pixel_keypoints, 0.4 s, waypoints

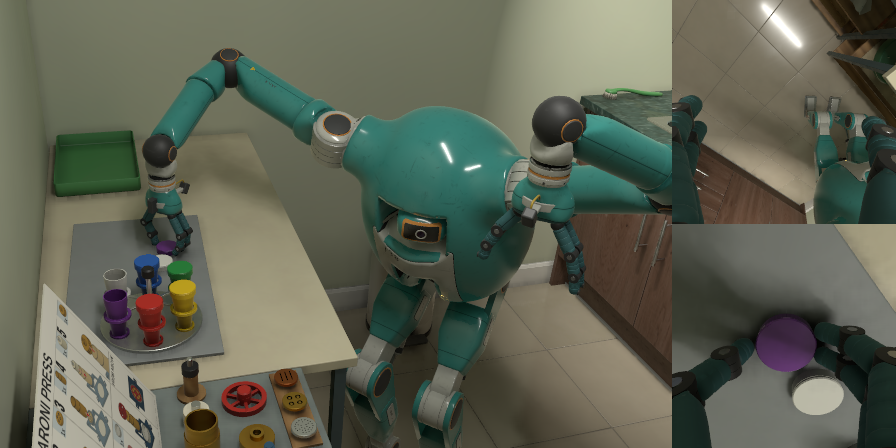R -393 45 1743, -4 87 49, 89 26 -38, 50, tips 0 -34 145, 12 33 146, -12 33 147. L 297 64 1150, -5 87 48, -84 -30 45, 126, tips 0 75 145, 12 -74 147, -12 -74 147. Base. Camera 1692, 5 -87 -49

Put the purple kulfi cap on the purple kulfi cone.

R328450495323515494339524497t500521494i500484496m500483496 L705457500 B500500500
